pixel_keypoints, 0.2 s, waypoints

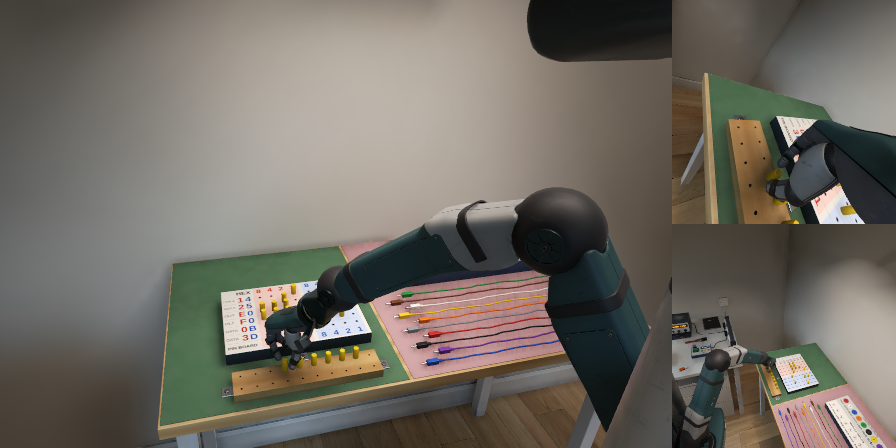R -99 262 908, -3 89 45, -80 -29 53, 10, tips 15 29 124, 16 65 125, 7 43 74. Camera 692, 3 -89 -45

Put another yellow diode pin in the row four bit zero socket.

R447626500453704501444696498t500504500i500495500m500500500
